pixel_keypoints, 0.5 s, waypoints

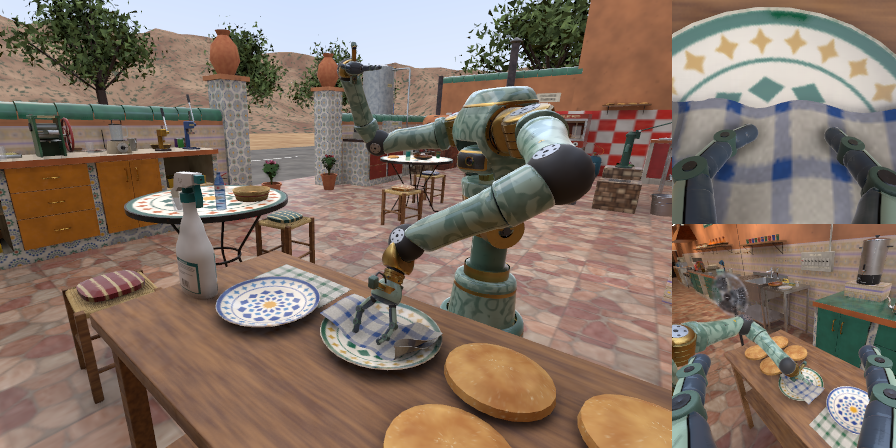R 64 -411 909, 16 35 -92, -99 3 -16, 83, tips 0 -50 96, 0 49 97. L 59 189 596, -40 90 -16, -72 -20 67, 39, tips 0 30 97, 0 -20 96. Camera 1167, 0 -96 -28

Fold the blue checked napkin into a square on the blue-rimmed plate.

R514269500 L559564498516647509552675485t500506499i500484500
